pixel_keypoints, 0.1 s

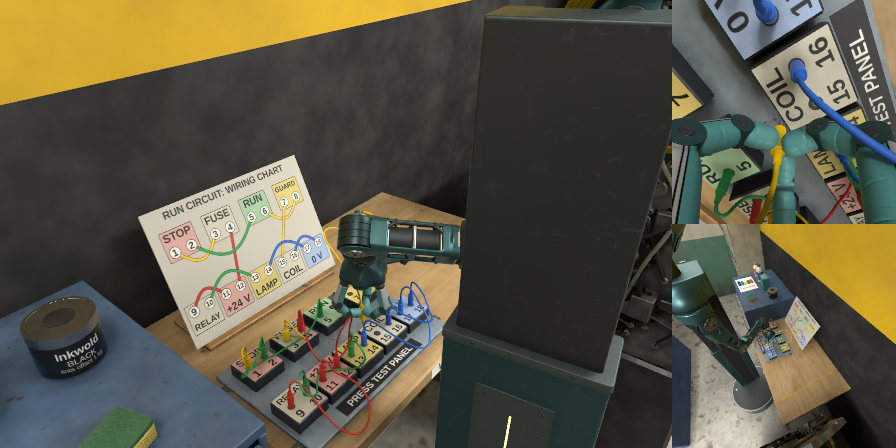R 58 188 1072, 3 87 49, -20 48 -85, 7, tips 0 -14 136, 6 4 133, -12 7 137. Base. Camera 757, -4 -87 -48

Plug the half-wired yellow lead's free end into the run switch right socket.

R522547497524614495523624500t500505496i497499498m509495494 B500500500
